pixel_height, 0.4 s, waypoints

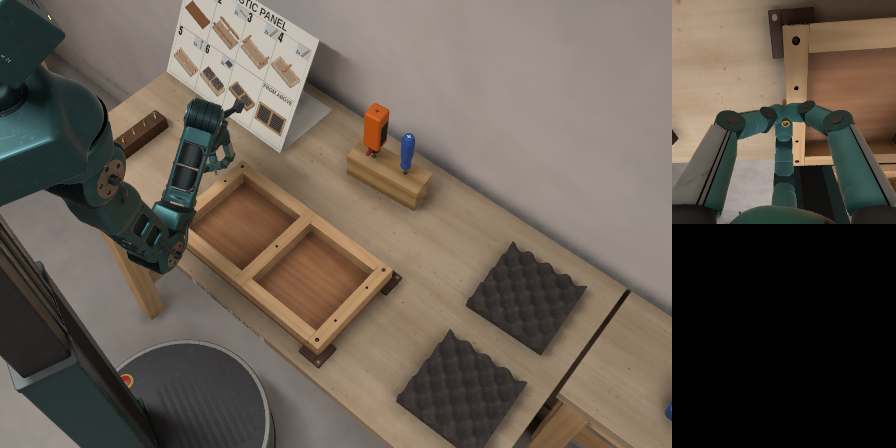R -273 1248 976, -1 100 0, 27 1 -96, 0, tips 0 -6 151, 7 4 151, -8 5 151. Base. Camera 1351, 0 84 55, 100 0 0

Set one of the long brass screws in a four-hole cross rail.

R221166099500503499500t500507497i492496495m508496495 B500500500
